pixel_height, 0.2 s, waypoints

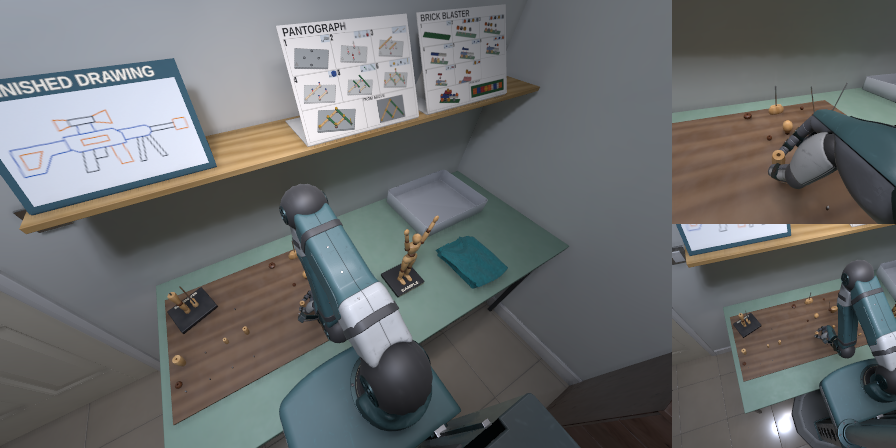R -114 836 396, -63 77 11, 17 0 99, 5, tips 15 34 124, 15 64 125, 7 43 65. Base. Head -28 47. Camera 947, 0 73 68, 100 0 0

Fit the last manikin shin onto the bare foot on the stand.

R287300130500488501495t501510497i502490497m500500498 B500500500
